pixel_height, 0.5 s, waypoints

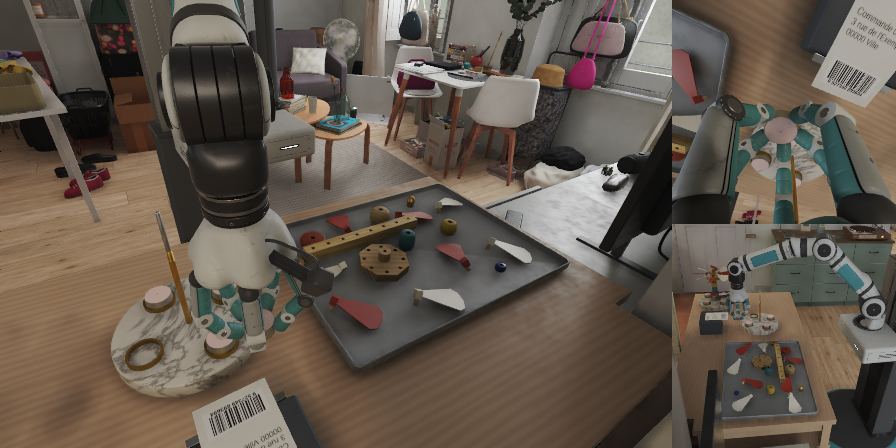R -85 325 281, 1 100 1, -100 1 2, 31, tips 0 -30 145, 23 -8 146, 12 16 146, -12 17 146, -25 -8 147. Base. Camera 431, 2 56 83, 100 -3 0

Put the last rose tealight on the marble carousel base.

R150333092500568501485t500505498i487504494m494493495r506492495l513504494
